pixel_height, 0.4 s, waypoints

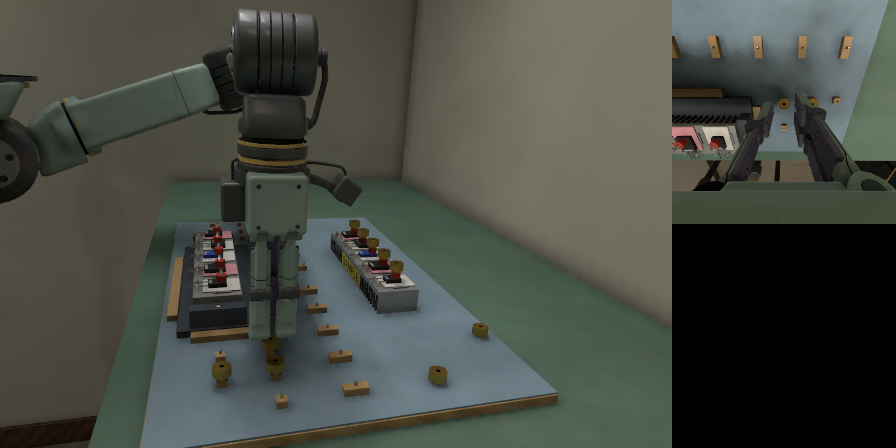R -56 228 431, -1 100 0, 26 0 -97, 27. Base. Camera 292, 1 29 96, 100 -5 0

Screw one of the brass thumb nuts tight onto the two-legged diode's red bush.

R269330041500500500500 B500500500
